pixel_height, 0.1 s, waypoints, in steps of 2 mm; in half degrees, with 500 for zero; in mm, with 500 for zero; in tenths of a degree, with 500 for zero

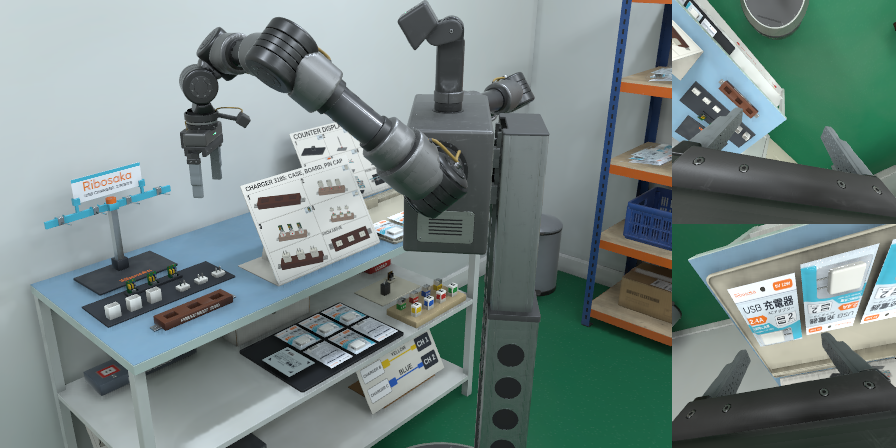R 382 807 2360, -29 91 30, -72 0 -70, 100. L -280 470 1408, 0 100 0, -16 0 -99, 110. Base. Camera 1703, -1 38 93, 100 2 0

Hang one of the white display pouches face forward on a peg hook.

R452189435500501501500 L207182616 B499500500
